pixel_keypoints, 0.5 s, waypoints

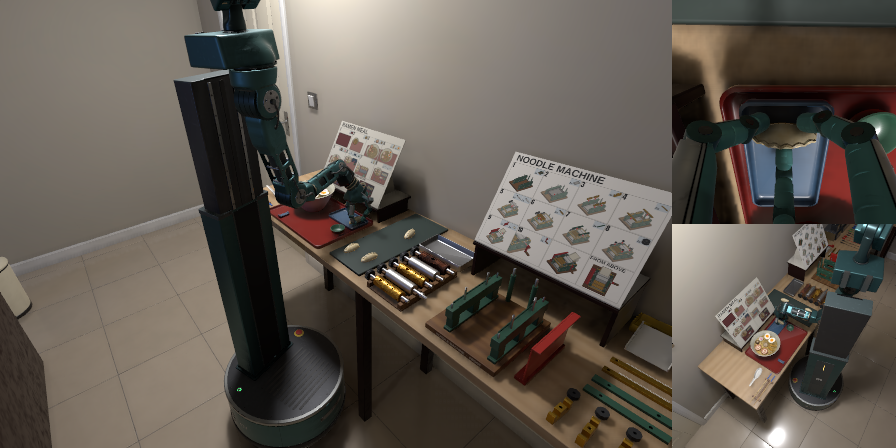R 87 -20 1626, 6 87 49, -99 11 -8, 32, tips 0 -25 152, 21 12 152, -21 12 152. Base. Camera 836, -5 -86 -50

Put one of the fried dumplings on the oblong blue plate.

R519456502527493503512495503t500497500i502501500m497501500 B500500500
